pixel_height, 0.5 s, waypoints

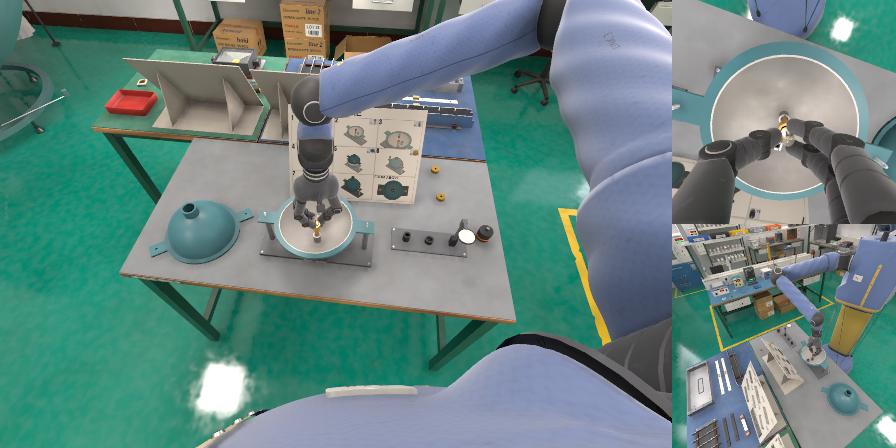R -54 729 522, -4 100 0, -99 -4 -11, 4, tips 0 -14 175, 15 12 178, -15 13 177. Head -13 55. Camera 871, 0 82 57, 100 0 0

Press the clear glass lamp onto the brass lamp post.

R316218140500500500508t500495500i500505500m500505500
